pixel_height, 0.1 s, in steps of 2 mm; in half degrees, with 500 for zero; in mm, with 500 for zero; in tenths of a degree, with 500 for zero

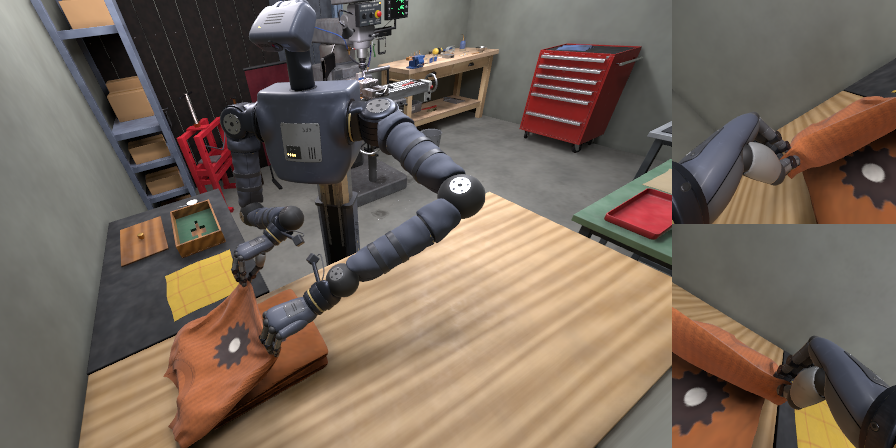R -318 607 589, -35 87 -33, -77 -48 -43, 2, tips 7 33 124, 22 50 125, 3 51 128, -12 48 122, -27 49 109. L -210 606 397, -47 88 -13, 77 47 44, 0, tips 24 -33 123, 21 -50 126, 4 -44 124, -13 -47 122, -28 -49 109. Base. Camera 1576, -6 59 81, 100 10 0

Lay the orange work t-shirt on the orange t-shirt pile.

R250281478501500498498t513542479i496476487m502484491r501493497l499500500 L276339478500500499500t496463481i496525487m501508495r500499500l500500500 B500500500
